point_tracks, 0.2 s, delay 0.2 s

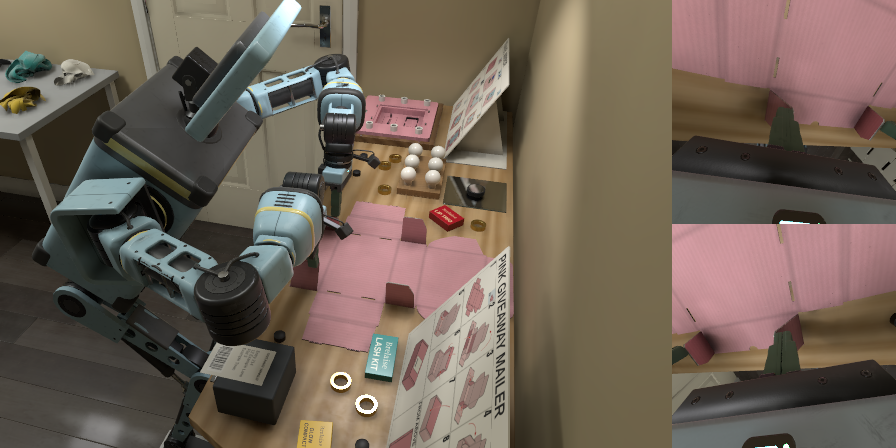R -50 80 1184, 6 69 72, -25 71 -66, 0. L -1 -33 1337, -5 90 44, -25 42 -87, 0. Base. Camera 844, 0 -80 -59
0: (307.1, 221.7, 1.098)
1: (313.6, 256.3, 1.191)
2: (311.0, 263.2, 1.178)
10: (337.1, 163.7, 1.284)
11: (333.8, 211.3, 1.329)
12: (335.8, 208.0, 1.346)
base: (0.000, 0.000, 0.000)

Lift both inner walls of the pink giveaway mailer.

0: (322.9, 246.9, 1.026)
1: (329.4, 278.8, 1.125)
2: (323.3, 296.5, 1.092)
10: (365.6, 150.3, 1.329)
11: (360.6, 198.3, 1.367)
12: (364.4, 190.6, 1.408)
